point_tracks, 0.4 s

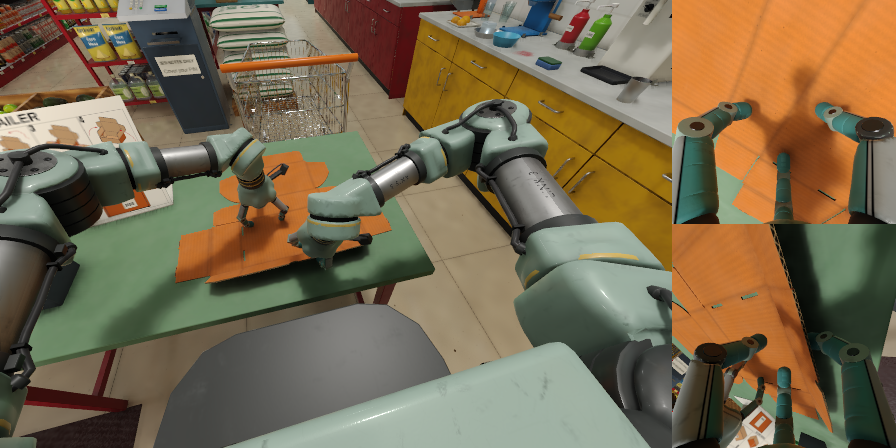R -51 51 592, -20 28 94, -55 76 -34, 46, tips 0 -30 146, 28 16 147, -27 16 147. L -203 -33 706, -6 47 88, 97 24 -6, 81, tips 0 48 147, 42 -24 146, -42 -25 147. Base. Camera 545, 0 -64 -77
0: (321.3, 232.4, 0.479)
1: (321.5, 233.6, 0.603)
2: (305.5, 255.7, 0.581)
3: (0.000, -0.030, 0.146)
4: (0.028, 0.016, 0.147)
5: (-0.027, 0.016, 0.147)
10: (254.3, 186.4, 0.600)
11: (280.7, 215.8, 0.703)
12: (247.0, 207.4, 0.709)
13: (0.000, 0.048, 0.147)
14: (0.042, -0.024, 0.146)
15: (-0.042, -0.025, 0.147)
base: (0.000, 0.000, 0.000)

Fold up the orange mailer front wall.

0: (314.1, 207.0, 0.494)
1: (314.2, 215.2, 0.616)
2: (301.3, 232.0, 0.598)
3: (0.000, -0.031, 0.147)
4: (0.024, 0.014, 0.146)
10: (256.0, 192.2, 0.612)
11: (282.2, 219.9, 0.716)
12: (248.0, 211.4, 0.721)
13: (0.000, 0.053, 0.147)
15: (-0.044, -0.019, 0.148)
